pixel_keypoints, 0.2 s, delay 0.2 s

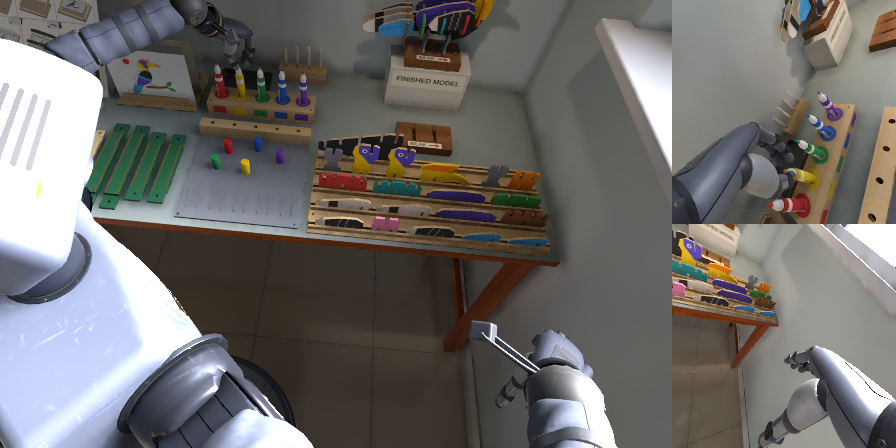R 281 221 663, -7 55 83, 69 -58 44, 96, tips 15 -12 123, 21 106 124, 4 106 125, -13 107 122, -28 104 102. L -241 -405 1102, -11 48 87, -64 63 -43, 12, tips 15 -33 124, 24 -59 125, 6 -62 124, -10 -42 56, -22 -42 51. Base. Camera 1649, 6 -55 -83

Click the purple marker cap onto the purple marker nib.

R723678501 L415237476412306474426293479t500507501i500491501m501494501r500502506l502504507 B500500500
